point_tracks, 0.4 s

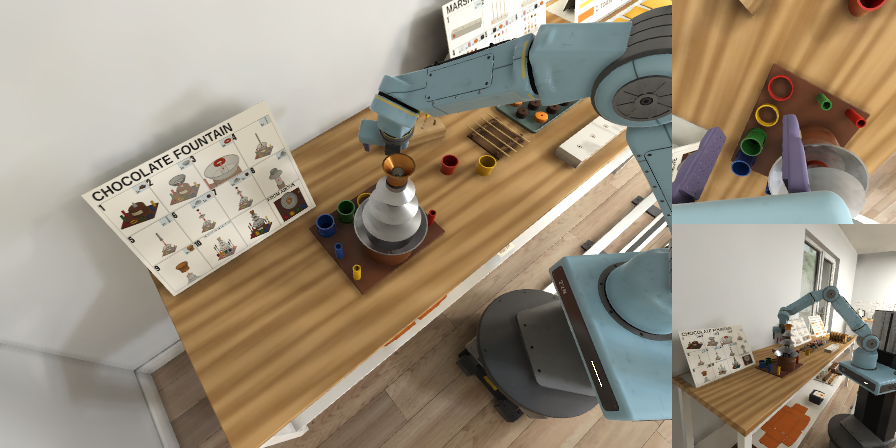R 136 -169 774, 14 23 96, 96 19 -18, 59. Camera 1555, -7 -50 -87
0: (396.0, 122.4, 0.658)
1: (377.2, 146.7, 0.781)
2: (411.5, 151.8, 0.767)

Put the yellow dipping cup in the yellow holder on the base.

0: (438.6, 109.0, 0.697)
1: (413.0, 141.2, 0.814)
2: (446.4, 146.1, 0.800)
